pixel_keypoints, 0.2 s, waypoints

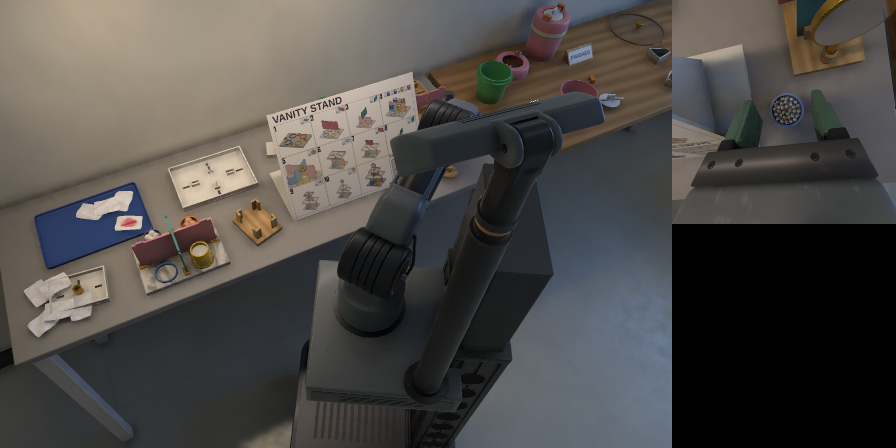R 299 -258 1600, -27 -4 96, 91 -32 25, 62. Base. Camera 1219, 1 -59 -81

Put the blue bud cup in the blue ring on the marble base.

R618372515587384515610373514 B501500500
